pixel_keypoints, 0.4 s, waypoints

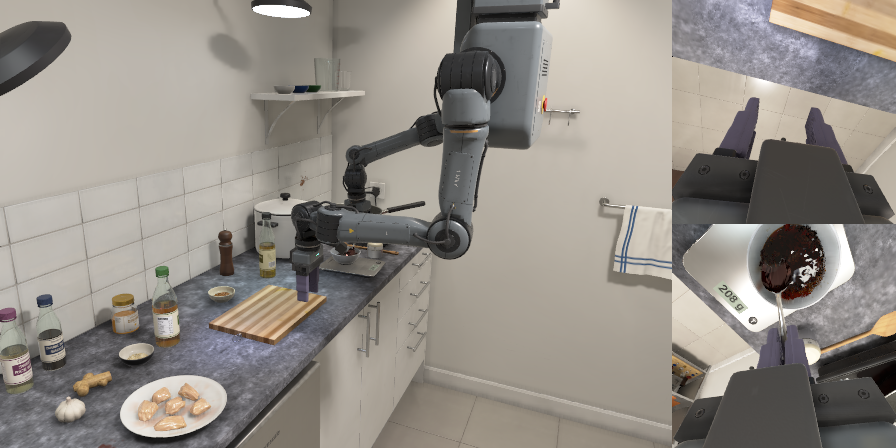R 89 26 1973, 9 93 37, -71 -20 68, 9. L -74 179 1376, -2 96 28, 35 -25 90, 55. Base. Camera 708, 1 -96 -28

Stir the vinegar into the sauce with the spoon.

R510462508514507510511506506 L471536500 B500500500
